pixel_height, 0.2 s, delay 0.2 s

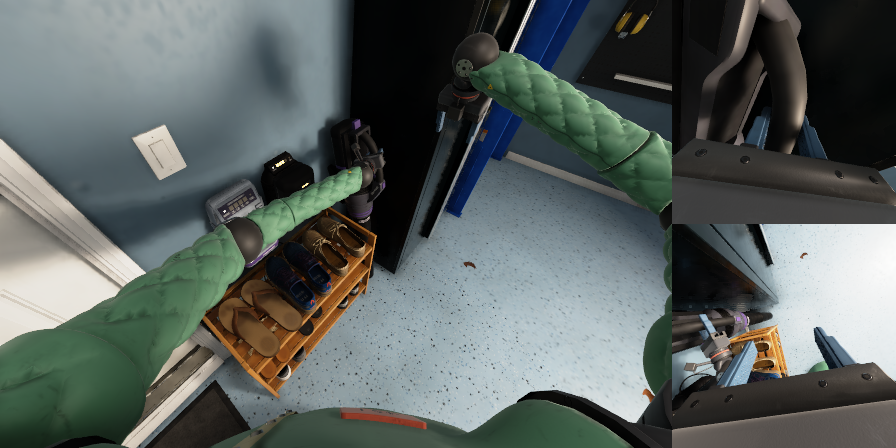R 335 399 683, 18 96 21, 76 0 -65, 80. L 163 637 934, 37 16 92, 86 -42 -27, 35. Camera 1084, 0 76 65, 100 0 0

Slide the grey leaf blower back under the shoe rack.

R454131686 L374151449499500499490
